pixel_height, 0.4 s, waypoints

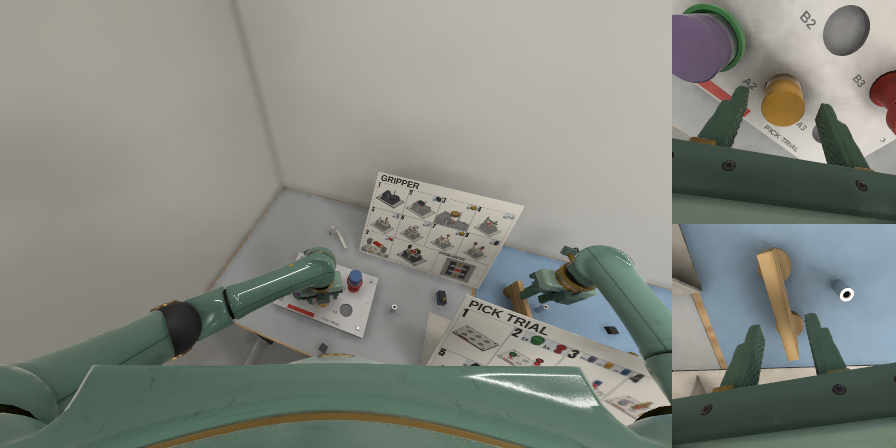R 571 644 220, -1 100 1, 98 2 -22, 40. L -41 681 231, -1 100 0, 98 1 19, 65. Base. Head 0 53. Camera 738, 0 80 60, 100 0 0

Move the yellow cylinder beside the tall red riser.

R533296094500500500500 L322298046 B500500500 E501500
